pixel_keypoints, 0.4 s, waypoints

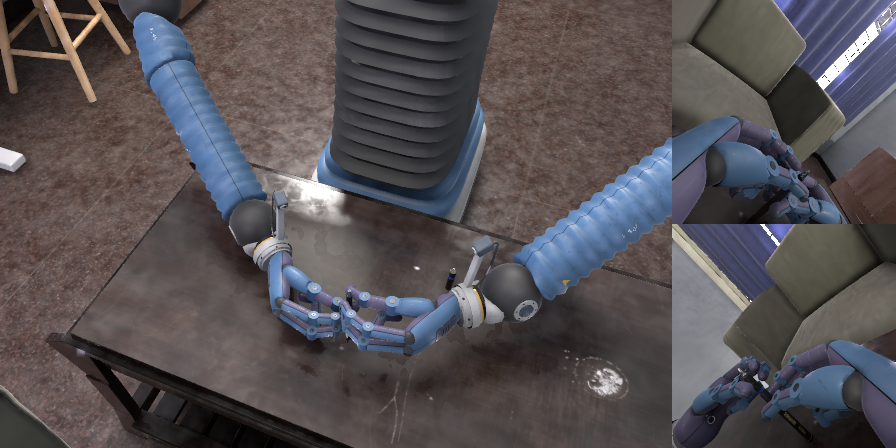R 16 132 839, 92 33 -22, -39 71 -59, 7, tips 14 31 144, 24 53 143, 6 53 142, -9 36 57. L 24 112 804, -93 -25 27, 36 -74 57, 16, tips 14 -26 145, 24 -57 143, 7 -57 142, -9 -32 70. Camera 807, 0 -64 -77

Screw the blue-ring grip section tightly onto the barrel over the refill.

R439586500512620497507637502t501511499i499494497m500495497r500500500 L599617530516600500515628502t500500500i500500500m500500500r500500500
